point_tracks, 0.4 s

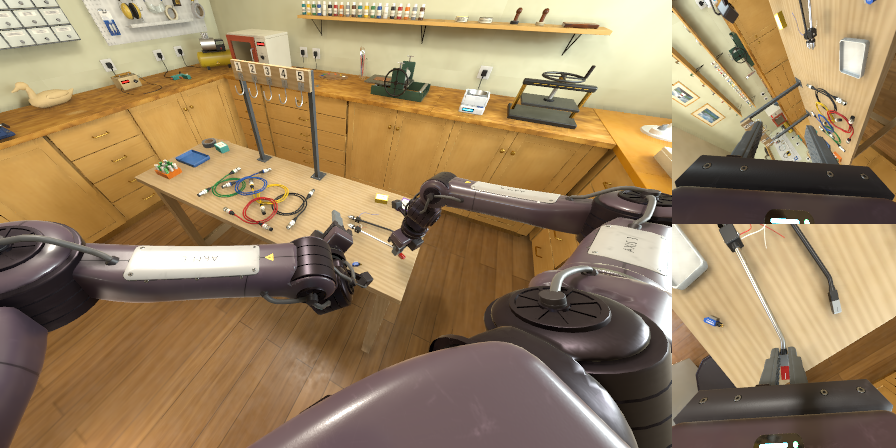R 206 88 750, -11 58 81, 85 -38 38, 11. L -21 3 556, -5 -52 85, -59 70 39, 60. Camera 670, 0 -69 -73
0: (410.1, 229.6, 0.653)
1: (393.1, 251.3, 0.745)
2: (400.1, 247.4, 0.756)
10: (327.5, 255.4, 0.453)
11: (317.4, 235.4, 0.571)
12: (336.2, 212.7, 0.540)

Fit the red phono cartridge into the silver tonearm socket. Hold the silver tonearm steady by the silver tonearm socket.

0: (410.3, 238.5, 0.679)
1: (395.1, 257.4, 0.774)
2: (399.3, 254.7, 0.781)
10: (327.4, 255.4, 0.453)
11: (317.4, 235.4, 0.571)
12: (336.1, 212.7, 0.540)
